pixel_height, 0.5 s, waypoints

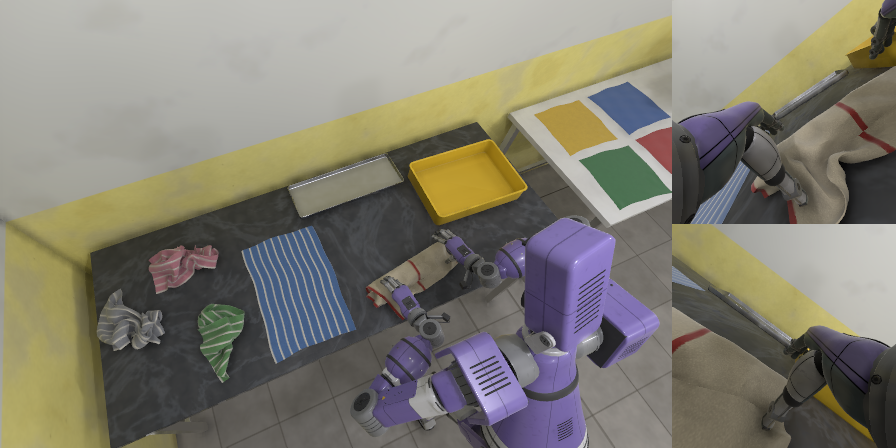R 400 1256 595, -25 87 43, -44 -50 75, 96, tips 14 -10 124, 21 102 126, 4 104 125, -13 105 122. L 213 1257 421, -25 87 43, 44 50 -75, 96, tips 16 11 123, 21 -102 126, 4 -104 126, -12 -104 122. Base. Camera 1308, 0 87 49, 100 0 0

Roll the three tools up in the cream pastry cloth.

R440248047500500500500t501499500i500502500m500500500r500500500 L394292045t500501500i500498500m500500500r500500500 B500500500
